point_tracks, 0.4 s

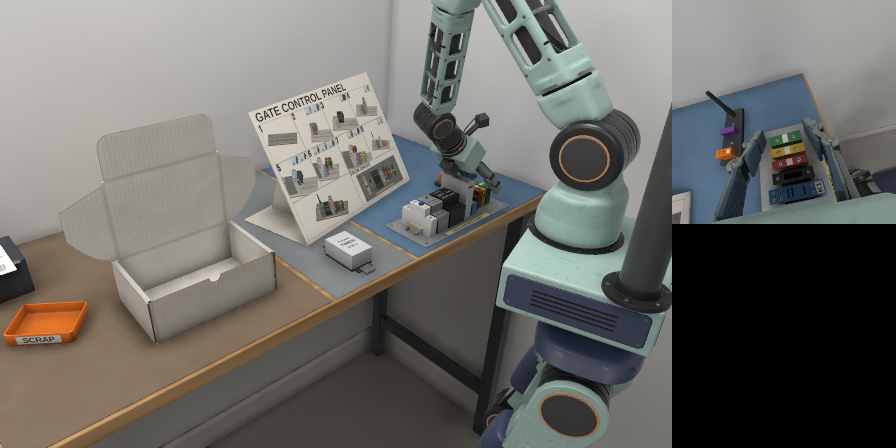R 350 -103 1329, 54 38 75, 65 38 -66, 65. Base. Camera 617, 0 -87 -49
0: (462.4, 156.5, 1.239)
1: (466.2, 174.5, 1.358)
2: (495.5, 186.1, 1.301)
base: (0.000, 0.000, 0.000)

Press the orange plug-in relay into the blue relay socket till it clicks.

0: (462.9, 142.0, 1.237)
1: (465.0, 164.4, 1.353)
2: (493.2, 175.4, 1.299)
